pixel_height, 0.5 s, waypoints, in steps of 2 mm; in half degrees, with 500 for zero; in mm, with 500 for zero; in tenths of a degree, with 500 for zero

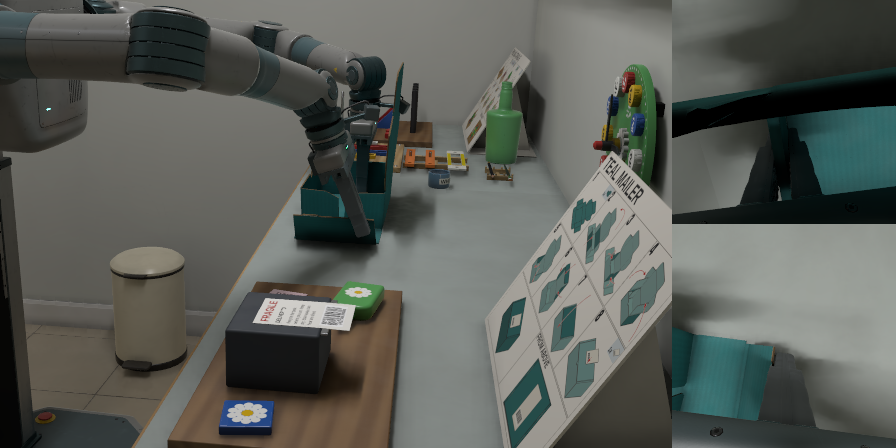R 57 442 1394, 36 93 7, -13 12 -98, 0. L 71 473 1782, 1 100 5, -14 5 -99, 11. Base. Camera 1332, 1 30 95, 100 -3 0

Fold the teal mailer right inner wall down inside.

R365204457523500497500 L361189429503501500498 B500500500
